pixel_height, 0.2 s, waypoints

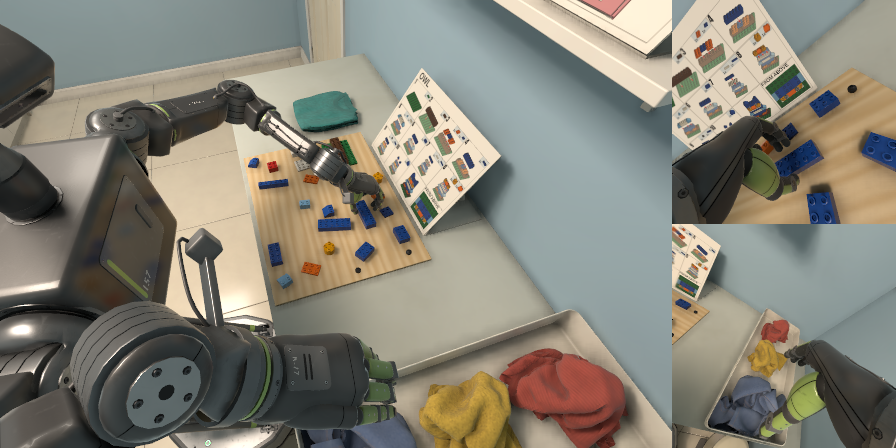R -21 406 85, 0 100 0, 99 0 16, 96, tips 15 -12 123, 21 106 124, 4 106 125, -13 107 122, -28 104 102. L 63 771 630, 0 100 0, -94 0 -34, 42, tips 15 -18 124, 24 -75 125, 6 -75 125, -10 -40 66, -21 -40 59. Base. Camera 820, -2 80 60, 100 3 0

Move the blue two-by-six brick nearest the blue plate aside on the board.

R327379414 L365209037500500500501t500501500i500499500m500499500l500500499 B500500500
